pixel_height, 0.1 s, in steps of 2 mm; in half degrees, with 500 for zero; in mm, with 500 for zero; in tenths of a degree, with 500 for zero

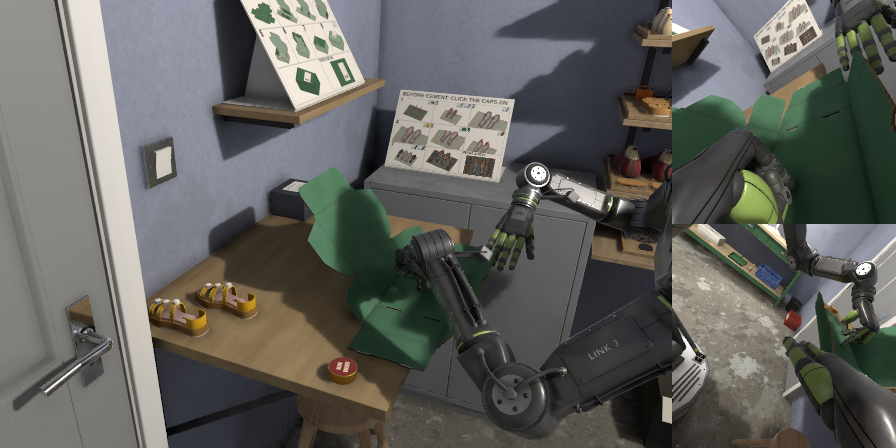R 446 607 1140, -6 99 -11, -52 -13 -85, 29, tips 56 104 74, 27 143 97, 4 153 102, -17 143 100, -39 122 86. L 187 580 978, 0 97 25, 2 25 -97, 0, tips 21 -44 80, 17 -48 125, 6 -43 75, -10 -40 66, -22 -38 60. Base. Camera 1515, 1 41 91, 100 -1 0

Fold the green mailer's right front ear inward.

R500253460500498500499t500500500i499500500m500500500r500503496l500501499 L418294457496500500500t501500500i498493502m500500500r500501501l501499501 B500500500
